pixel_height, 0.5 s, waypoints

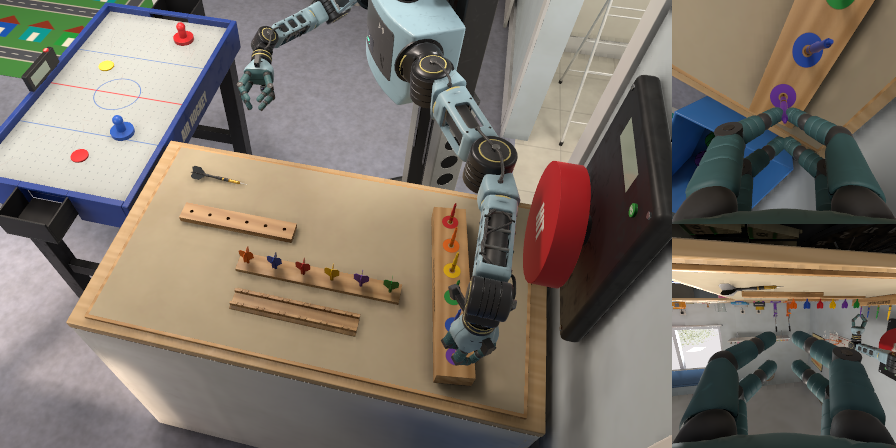R -228 1021 1157, -7 19 -98, 100 0 -7, 15, tips 18 -16 131, 19 16 131, -19 16 131, -19 -16 131. L 256 1019 422, 2 100 0, 93 -2 37, 0, tips 18 9 130, 19 -8 130, -19 -5 130, -19 6 130. Base. Camera 1142, 0 81 58, 100 0 0

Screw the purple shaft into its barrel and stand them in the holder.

R254101121500500500501t500500500i500500500m500500500r500500500 L453348120501649500499t500487493i500521489m500519489r500481489 B500500500
